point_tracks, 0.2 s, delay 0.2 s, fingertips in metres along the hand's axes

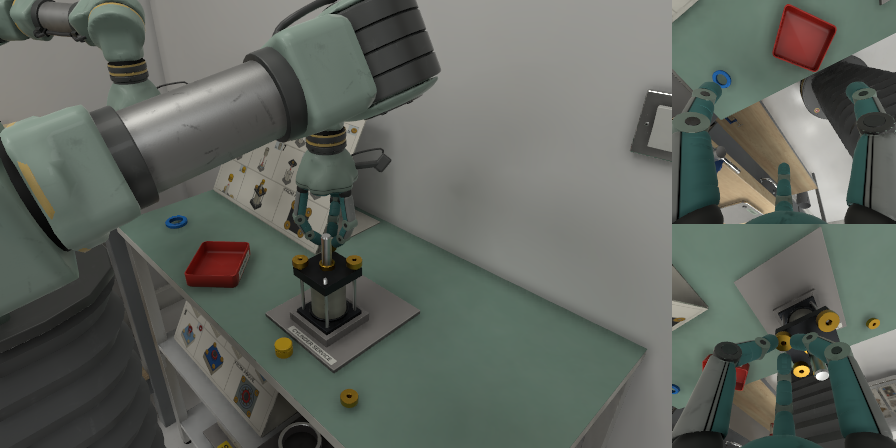R -11 17 797, 2 87 50, -27 49 -83, 17, tips 0 -16 147, 15 8 147, -14 8 146. L -335 -108 885, 2 86 50, 70 34 -63, 142, tips 0 82 147, 71 -41 147, -71 -41 147. Base. Camera 566, -3 -86 -50
0: (325.8, 165.2, 0.737)
1: (331.1, 228.1, 0.812)
2: (324.6, 239.6, 0.781)
3 thumb: (0.000, -0.016, 0.147)
4 index: (0.015, 0.008, 0.147)
5 middle: (-0.014, 0.008, 0.146)
10: (133.7, 96.5, 0.825)
11: (171.2, 175.5, 0.835)
12: (129.2, 151.4, 0.936)
13 thumb: (0.000, 0.082, 0.147)
14 index: (0.071, -0.041, 0.147)
15 middle: (-0.071, -0.041, 0.147)
base: (0.000, 0.000, 0.000)

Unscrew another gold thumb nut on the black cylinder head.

0: (326.2, 171.7, 0.742)
1: (333.3, 234.0, 0.816)
2: (323.0, 244.9, 0.788)
4 index: (0.014, 0.009, 0.147)
5 middle: (-0.014, 0.009, 0.146)
10: (133.8, 96.5, 0.825)
11: (171.3, 175.5, 0.835)
12: (129.3, 151.4, 0.936)
